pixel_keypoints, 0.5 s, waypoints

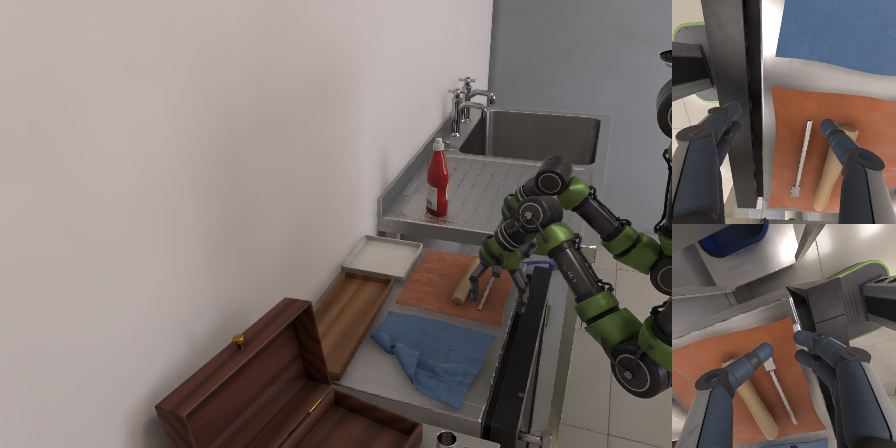R 459 69 1568, 5 89 46, 79 24 -56, 22, tips 0 -20 146, 12 19 147, -12 19 147. L 363 167 1387, 5 89 45, -90 -15 40, 88, tips 0 50 151, 12 -55 151, -12 -55 151. Base. Camera 856, -5 -89 -46

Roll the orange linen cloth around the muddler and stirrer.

R682476500669534501686543499t500500500i500501500m500500501 L663540500647606492670612508t500471495i500529499m500529499 B500500500
